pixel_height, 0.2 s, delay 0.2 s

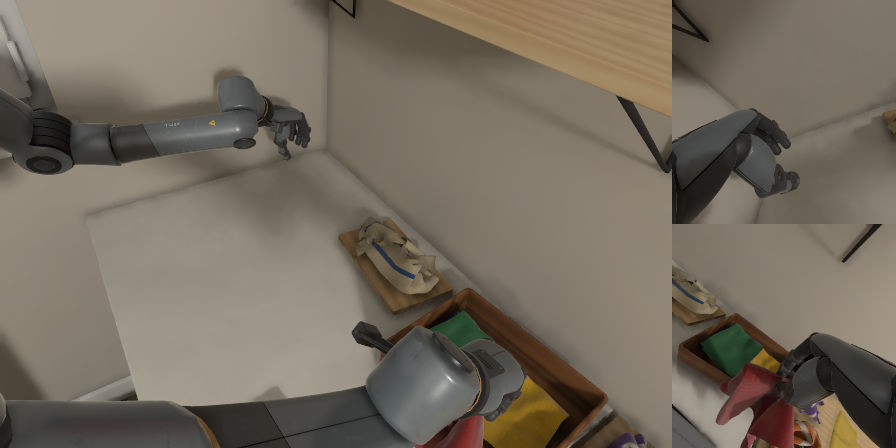R 181 526 301, 11 99 7, 81 -13 57, 0, tips 17 42 121, 24 57 124, 6 58 125, -13 52 121. L -82 556 947, 13 98 17, -57 21 -79, 36, tips 17 -20 124, 26 -73 125, 6 -74 124, -15 -74 121. Camera 740, 2 64 77, 100 -3 0

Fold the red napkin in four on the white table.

R468396214500500500501t502514494i499489496m500495497r500500500 L293147184500500500501t500500500i500500500m500501500r500499500
